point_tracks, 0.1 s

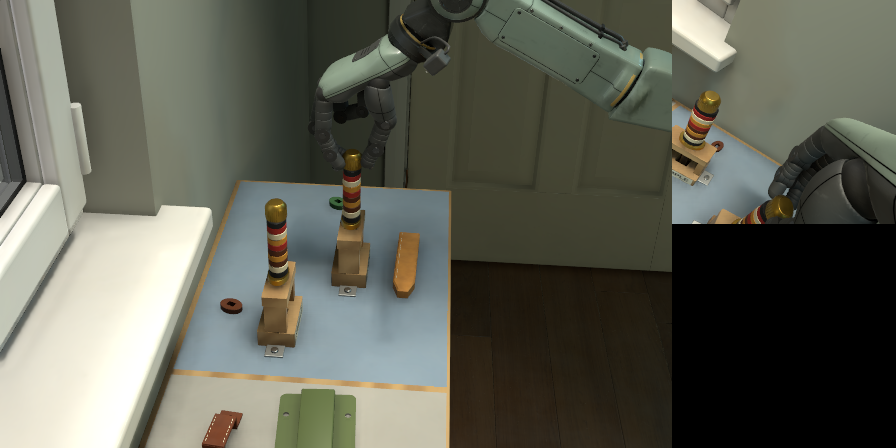R 22 -90 1297, 0 84 54, -98 -11 18, 17, tips 19 38 148, 31 73 150, 8 74 150, -13 50 70. Camera 813, 0 -84 -54
0: (352.5, 69.2, 1.232)
1: (365.9, 155.5, 1.293)
2: (338.2, 152.8, 1.300)
3: (0.019, 0.038, 0.148)
4: (0.031, 0.073, 0.150)
5: (0.008, 0.074, 0.150)
6: (-0.013, 0.050, 0.070)

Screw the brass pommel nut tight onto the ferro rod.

0: (352.1, 69.8, 1.231)
1: (359.2, 156.4, 1.292)
2: (344.2, 152.6, 1.300)
3: (0.021, 0.046, 0.146)
4: (0.030, 0.068, 0.149)
5: (0.008, 0.069, 0.148)
6: (-0.013, 0.051, 0.068)
